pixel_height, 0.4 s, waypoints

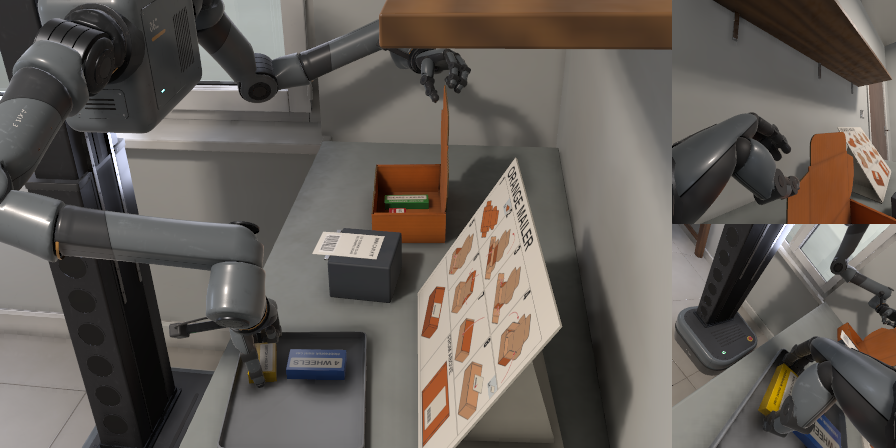R -157 757 897, 12 99 1, -5 0 100, 67, tips 16 5 124, 27 88 125, 6 88 125, -13 40 61. L 200 562 1504, 0 50 -86, -72 60 35, 34, tips 17 -22 123, 26 -72 125, 6 -72 125, -13 -40 67. Base. Camera 778, -3 50 86, 100 5 0

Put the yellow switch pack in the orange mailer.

R257346045500500500485t501521499i499488500m500489499r500501496 L444089216500500500501t500500500i500499500r500500500 B500500500
